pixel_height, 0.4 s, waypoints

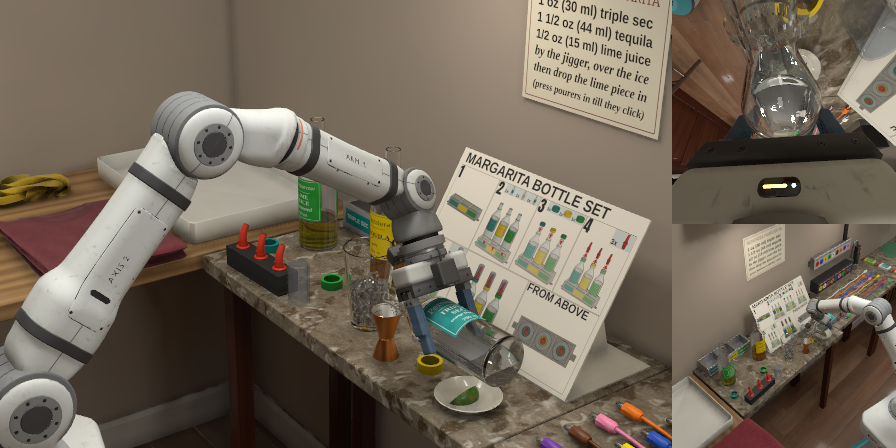R 169 760 1395, 29 85 -43, 83 0 56, 77. Base. Camera 865, 0 38 92, 100 0 0

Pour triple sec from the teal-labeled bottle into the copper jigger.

R450335109499500498490
